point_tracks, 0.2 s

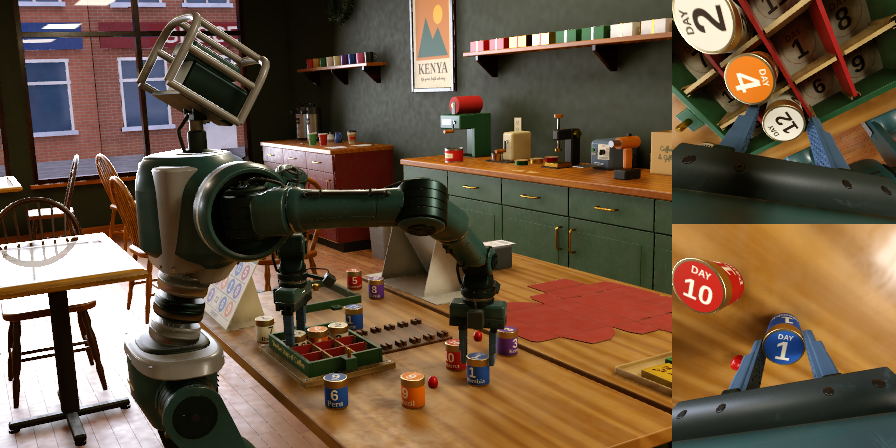R 295 278 1576, 3 98 19, 95 3 -32, 46. L -93 257 1756, 4 98 18, -32 18 -93, 60. Base. Camera 621, -4 -98 -18
0: (477.2, 301.3, 1.553)
1: (461.1, 355.6, 1.586)
2: (493.1, 358.4, 1.565)
10: (292.3, 283.9, 1.734)
11: (288.2, 339.8, 1.719)
12: (301.0, 328.7, 1.793)
base: (0.000, 0.000, 0.000)

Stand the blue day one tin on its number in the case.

0: (475.9, 293.2, 1.551)
1: (460.7, 347.8, 1.583)
2: (490.8, 350.4, 1.563)
10: (291.9, 277.3, 1.732)
11: (287.3, 333.6, 1.714)
12: (301.2, 322.0, 1.793)
